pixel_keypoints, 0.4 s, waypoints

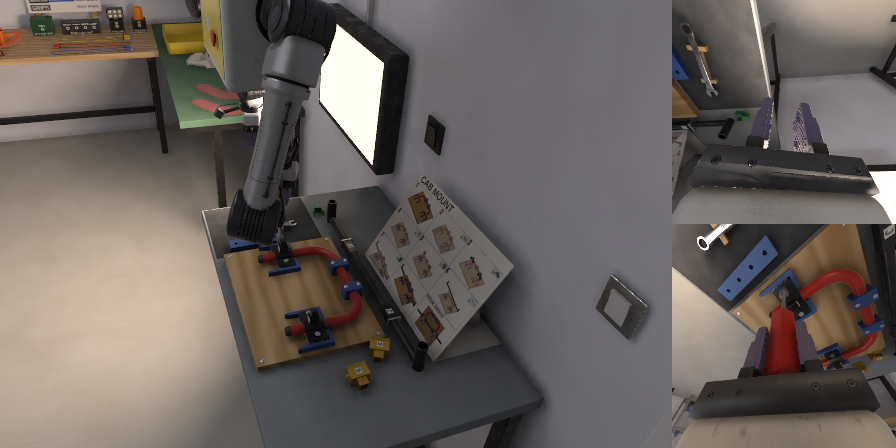R -152 -71 1432, -5 81 59, 99 11 -7, 29. L -264 -268 1692, -6 81 58, -9 -58 81, 28. Base. Camera 993, 6 -81 -58

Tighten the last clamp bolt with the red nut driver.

R443401500441461495446457506 L415319500 B500500500
